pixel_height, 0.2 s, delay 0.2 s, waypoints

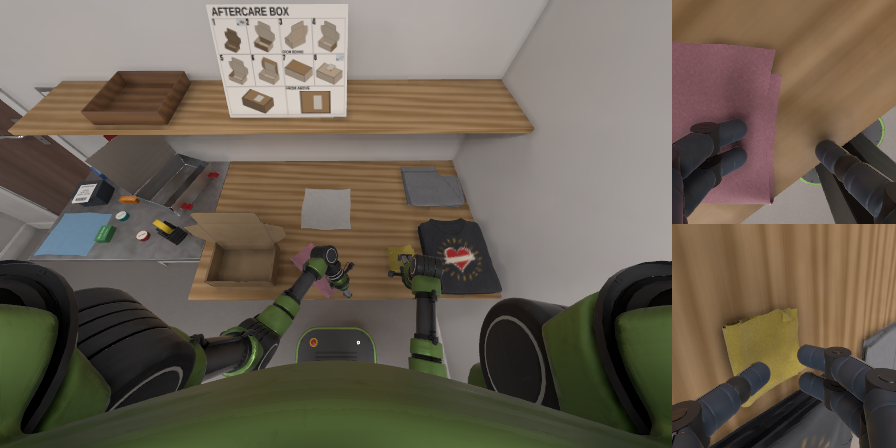R 264 853 305, 0 77 64, 0 -64 77, 20, tips 0 -19 145, 12 18 146, -12 18 147. L 15 956 237, 4 100 -3, 68 -5 -73, 50, tips 0 32 146, 12 -35 146, -12 -35 146. Base. Head 0 60. Camera 975, 0 87 50, 100 0 0

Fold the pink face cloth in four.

R402263122500500500501t500500500i500501500m500501500 L319292016500541502515t500507500i500494501m500491501 B500500500 E499500
